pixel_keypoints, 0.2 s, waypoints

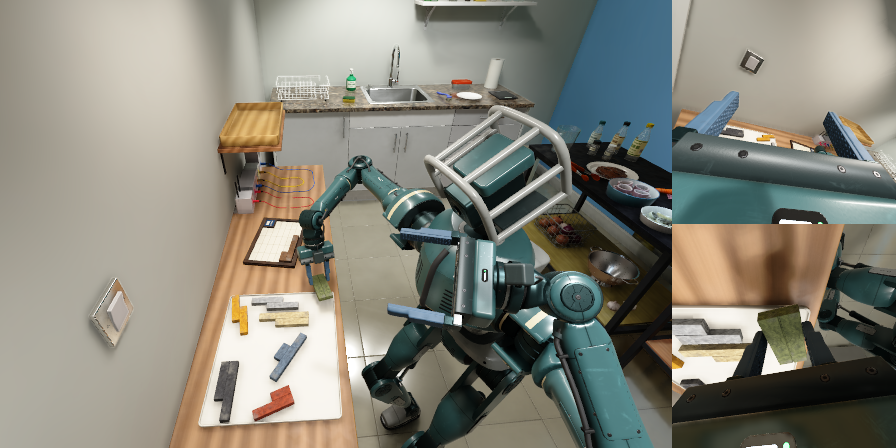R -56 182 1106, 10 94 33, 95 -19 26, 47. L 97 67 484, -96 -12 27, 24 -84 48, 110. Base. Camera 880, 1 -80 -60

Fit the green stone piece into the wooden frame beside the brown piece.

R472524518473576517487566525 L654589500 B500500500
